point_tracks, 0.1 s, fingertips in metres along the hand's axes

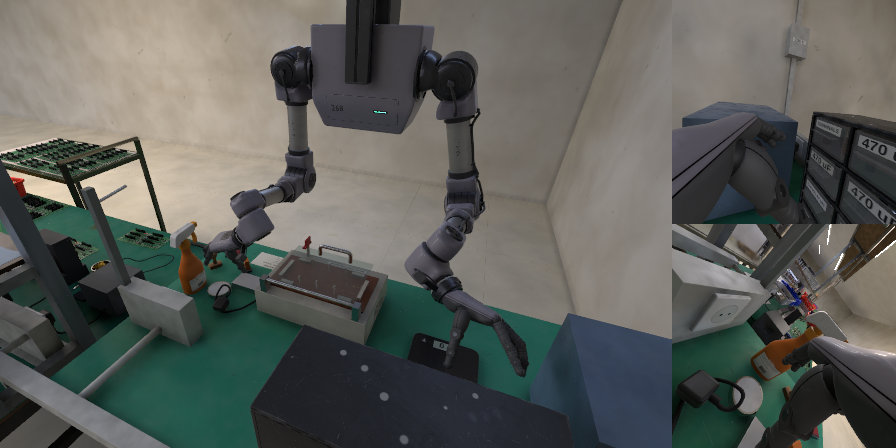R -337 125 1010, -12 70 70, -96 -25 9, 96, tips 15 -12 123, 26 105 124, 5 106 125, -11 40 66, -27 38 60. L 262 252 591, -9 93 -36, -86 11 49, 96, tips 15 12 123, 26 -105 124, 5 -106 125, -16 -106 122, -40 -102 103. Base. Camera 743, 1 -86 -51
0: (219.8, 237.6, 0.926)
1: (242.5, 268.9, 1.006)
2: (207.0, 258.8, 1.015)
3 thumb: (0.015, -0.012, 0.123)
4 index: (0.026, 0.105, 0.124)
5 middle: (0.005, 0.106, 0.125)
6 ring: (-0.011, 0.040, 0.066)
7 little: (-0.027, 0.038, 0.060)
10: (477.2, 296.1, 0.635)
11: (448.3, 360.8, 0.619)
12: (518.7, 367.2, 0.563)
13 thumb: (0.015, 0.012, 0.123)
14 index: (0.026, -0.105, 0.124)
15 middle: (0.005, -0.106, 0.125)
16 ring: (-0.016, -0.106, 0.122)
17 little: (-0.040, -0.102, 0.103)
base: (0.000, 0.000, 0.000)

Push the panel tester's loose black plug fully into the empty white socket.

0: (219.4, 238.9, 0.922)
1: (242.3, 270.0, 1.003)
2: (206.6, 259.8, 1.012)
4 index: (0.026, 0.104, 0.124)
5 middle: (0.005, 0.105, 0.125)
6 ring: (-0.011, 0.040, 0.067)
7 little: (-0.027, 0.038, 0.061)
10: (477.2, 296.3, 0.635)
11: (448.2, 360.9, 0.620)
12: (518.7, 367.3, 0.563)
